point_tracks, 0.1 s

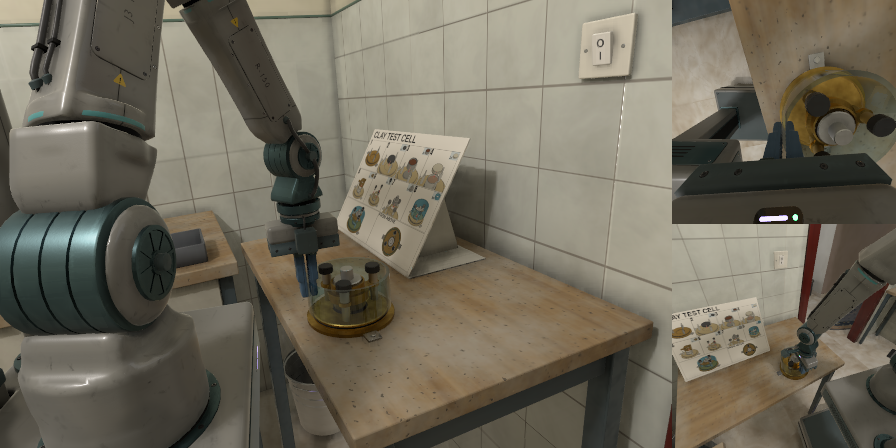R -46 108 708, 9 95 29, 96 -16 22, 5. Base. Camera 372, -9 -95 -30
0: (299.4, 218.8, 0.674)
1: (300.4, 288.4, 0.705)
2: (314.7, 285.6, 0.711)
base: (0.000, 0.000, 0.000)

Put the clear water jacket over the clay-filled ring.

0: (299.5, 221.9, 0.675)
1: (302.1, 290.9, 0.708)
2: (313.7, 288.5, 0.712)
